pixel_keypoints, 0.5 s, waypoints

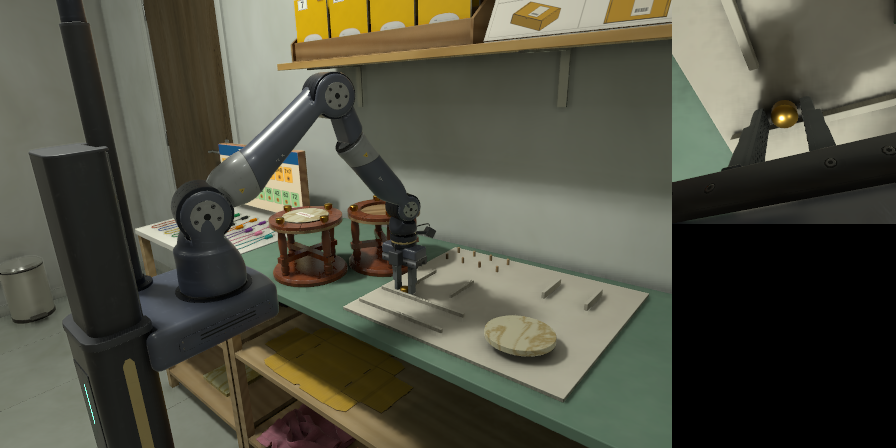R 183 167 1259, 7 95 31, 70 18 -70, 34. Base. Camera 583, -7 -95 -31

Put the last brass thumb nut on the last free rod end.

R566530500563591491571595509 B500500500
